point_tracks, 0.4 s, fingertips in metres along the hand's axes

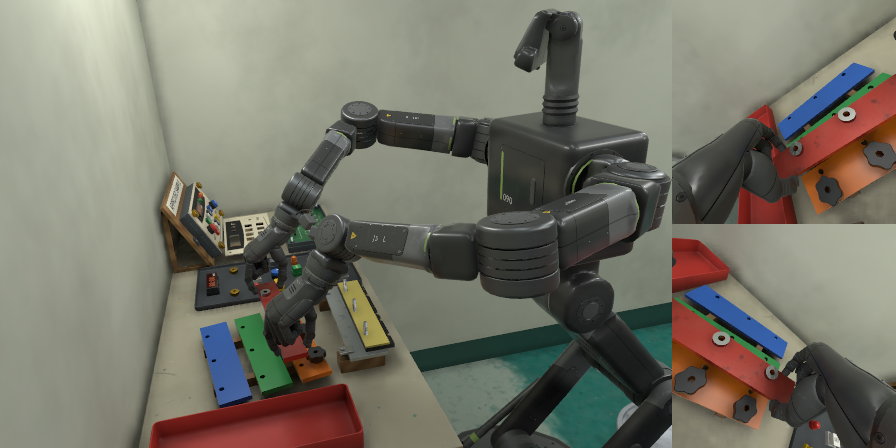R -152 138 1104, 7 92 38, -94 19 -27, 25, tips 15 20 124, 15 73 125, 6 45 63, -10 43 56, -22 42 51. L -79 218 901, 7 92 38, 95 -19 27, 24, tips 15 -20 124, 15 -74 125, 6 -45 63, -10 -42 56, -22 -42 51. Base. Camera 637, -7 -92 -38
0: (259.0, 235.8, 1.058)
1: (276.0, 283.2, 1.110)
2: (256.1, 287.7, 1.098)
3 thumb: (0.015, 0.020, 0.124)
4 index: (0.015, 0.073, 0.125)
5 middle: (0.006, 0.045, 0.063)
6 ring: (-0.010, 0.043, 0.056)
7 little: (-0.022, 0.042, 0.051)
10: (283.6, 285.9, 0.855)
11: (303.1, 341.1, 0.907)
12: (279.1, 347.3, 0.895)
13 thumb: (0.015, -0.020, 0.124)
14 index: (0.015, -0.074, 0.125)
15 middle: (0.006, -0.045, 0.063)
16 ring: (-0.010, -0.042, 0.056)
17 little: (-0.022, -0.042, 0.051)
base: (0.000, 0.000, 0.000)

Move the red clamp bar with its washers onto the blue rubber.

0: (216.8, 251.4, 1.032)
1: (232.3, 300.0, 1.082)
2: (218.8, 303.3, 1.073)
3 thumb: (0.016, 0.034, 0.121)
4 index: (0.017, 0.059, 0.122)
6 ring: (-0.010, 0.044, 0.056)
7 little: (-0.021, 0.041, 0.052)
10: (237.7, 305.5, 0.831)
11: (255.8, 361.9, 0.881)
12: (239.3, 366.7, 0.872)
13 thumb: (0.016, -0.035, 0.121)
14 index: (0.017, -0.059, 0.122)
15 middle: (0.006, -0.044, 0.063)
16 ring: (-0.011, -0.043, 0.056)
17 little: (-0.021, -0.041, 0.052)
